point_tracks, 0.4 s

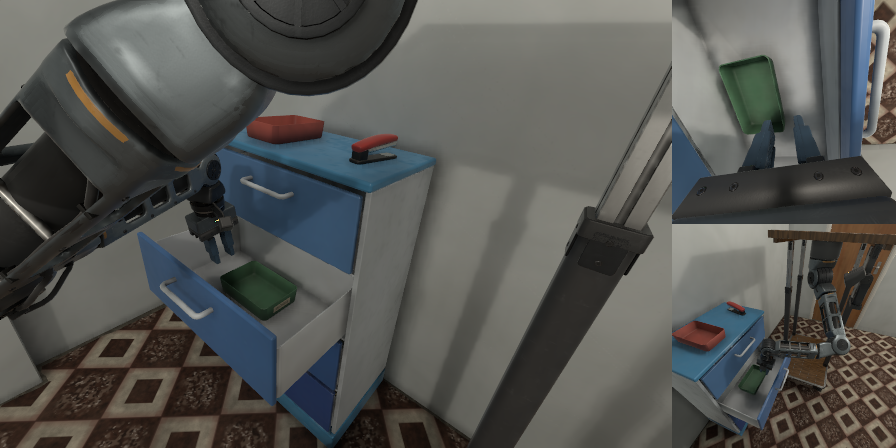R -277 71 732, 0 83 56, -63 44 -64, 29. Camera 1102, 9 -89 -45
0: (209.3, 210.3, 0.665)
1: (229.6, 247.4, 0.748)
2: (212.2, 257.5, 0.716)

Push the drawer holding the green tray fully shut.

0: (158.1, 193.2, 0.598)
1: (193.1, 230.8, 0.690)
2: (173.6, 243.4, 0.663)
